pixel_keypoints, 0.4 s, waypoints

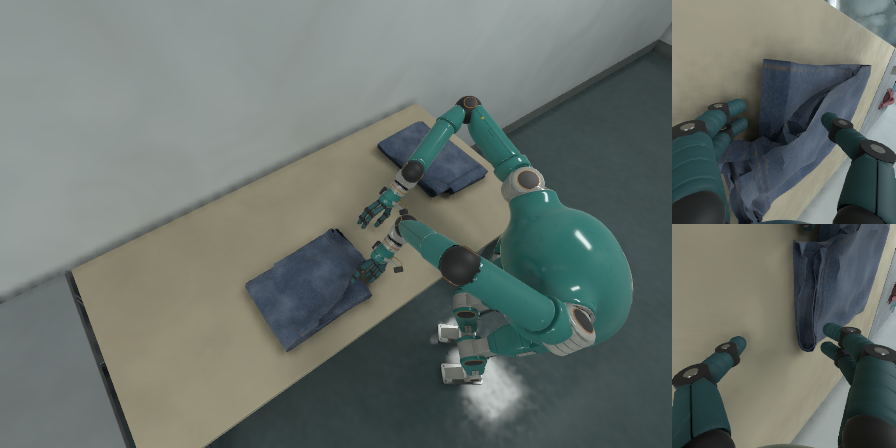R 123 -3 1365, -57 73 37, -58 -3 -81, 85, tips 0 -52 145, 12 50 146, -12 50 146. L 87 179 1266, -55 73 40, -60 -2 -80, 83, tips 0 51 145, 12 -50 147, -12 -50 146. Base. Camera 1195, 3 -56 -83

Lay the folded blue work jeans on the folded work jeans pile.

R554459500541498503525497497t500500500i500500500m500501500 L544543493516584509532577496t500494500i500510500m500510500 B500500500
